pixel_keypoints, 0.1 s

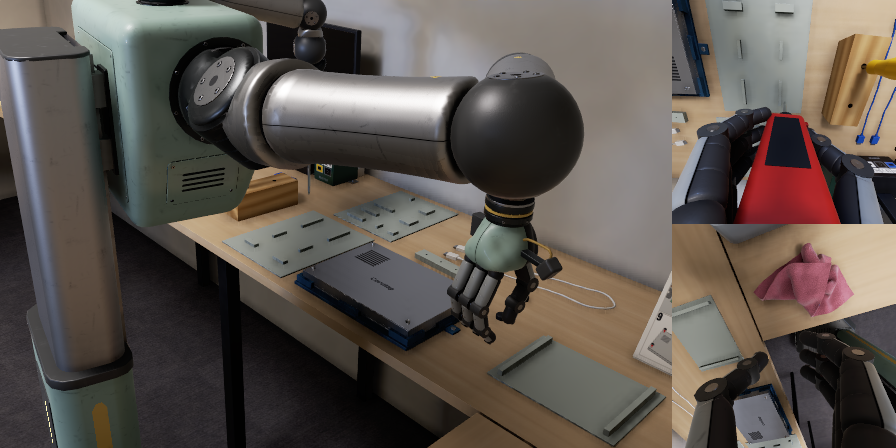R 210 125 927, -2 91 41, -87 19 -46, 36, tips 0 -28 145, 23 26 146, 0 26 147, -23 26 147. L -64 -193 1690, -2 91 42, -64 -33 69, 35, tips 0 28 144, 23 -23 146, 0 -25 146, -23 -22 146. Base. Camera 1532, 2 -91 -42

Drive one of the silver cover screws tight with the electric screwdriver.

R667519499670632499641646501t500500500i500500500m500500500r500500500 L486316479480387477491394482t500461480i500522492m500523492r500520492 B500500500
